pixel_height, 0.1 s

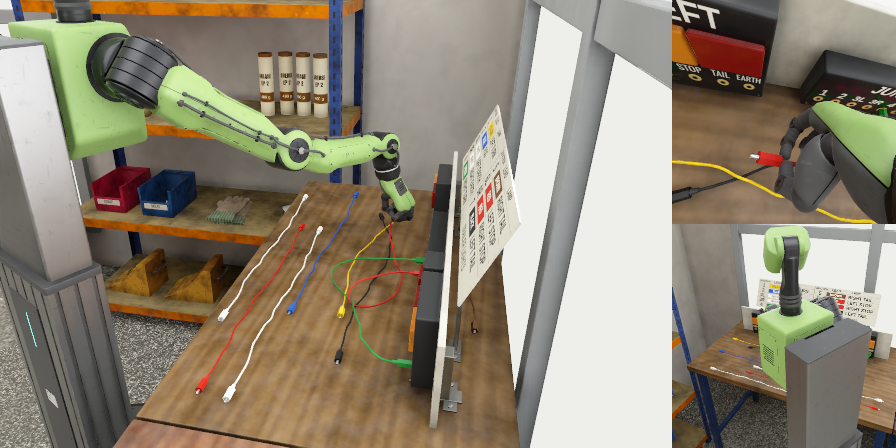R 153 635 1344, -26 89 37, 75 43 -51, 0, tips 16 39 105, 22 54 107, 6 45 63, -10 43 56. Base. Camera 697, 0 44 90, 100 0 0

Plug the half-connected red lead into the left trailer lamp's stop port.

R386215074494525511500t503510494i499491495m500500500r500500500
